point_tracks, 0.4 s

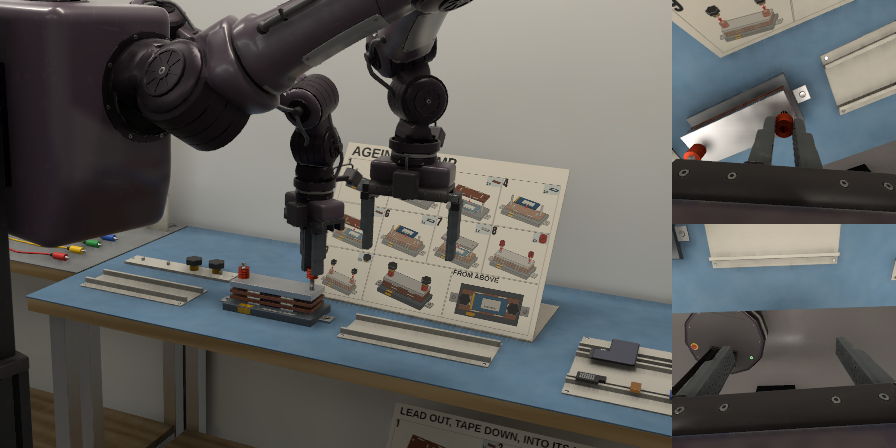R 102 30 1206, -4 96 27, 94 13 -32, 110. L -40 71 1448, -3 96 27, 60 23 -76, 18. Base. Camera 549, 4 -96 -27
0: (412.5, 161.0, 1.174)
1: (363.6, 238.5, 1.227)
2: (452.6, 250.8, 1.185)
10: (313.3, 196.0, 1.416)
11: (318.1, 267.9, 1.434)
12: (304.9, 261.8, 1.463)
base: (0.000, 0.000, 0.000)

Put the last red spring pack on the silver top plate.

0: (412.4, 161.0, 1.174)
1: (363.6, 238.6, 1.227)
2: (452.6, 250.8, 1.185)
10: (313.2, 205.5, 1.421)
11: (316.9, 276.6, 1.441)
12: (305.9, 271.3, 1.466)
